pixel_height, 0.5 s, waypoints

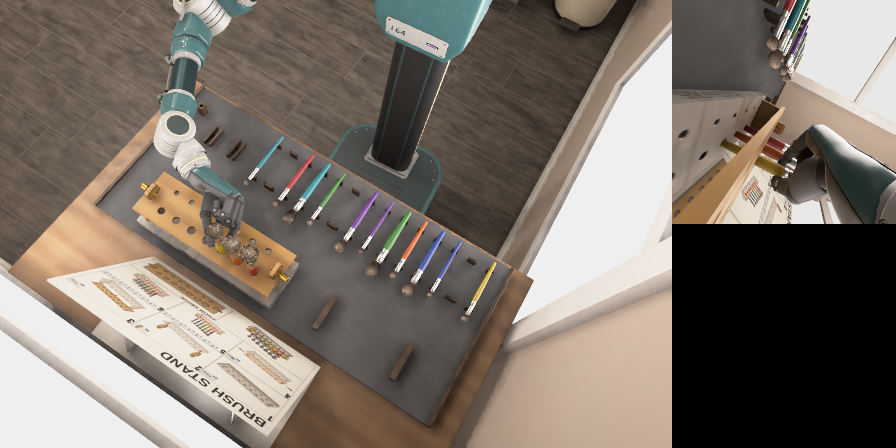R -168 951 349, -6 25 -97, 100 2 -6, 5, tips 16 32 125, 16 58 126, 7 45 63, -10 43 56, -22 42 52. Base. Camera 1083, 5 92 38, 100 -6 0

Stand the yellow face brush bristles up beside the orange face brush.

R220241125500500500495t500502499i500498499r500500500l501500500 B500500500
